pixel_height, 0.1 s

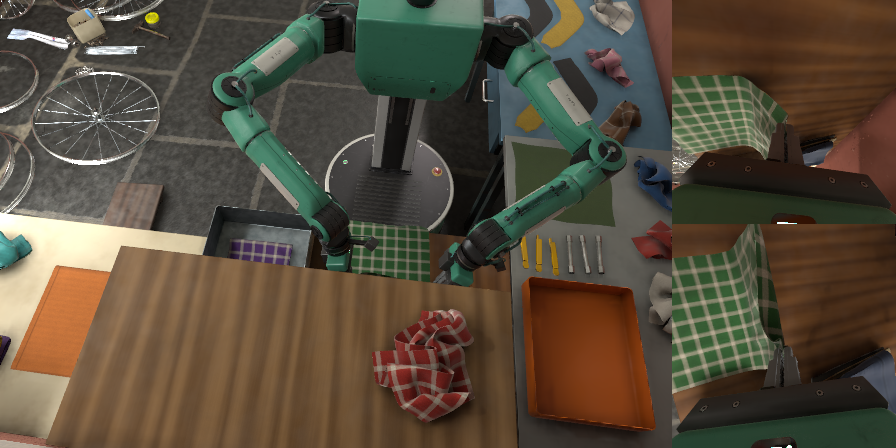R 24 1137 443, 23 93 -30, -14 -28 -95, 3. L 243 1135 415, -46 86 -24, -13 -33 -93, 2. Base. Camera 1277, -1 88 47, 100 1 0

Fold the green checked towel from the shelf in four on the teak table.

R349267141495501502502 L434277142486502508498 B500500500
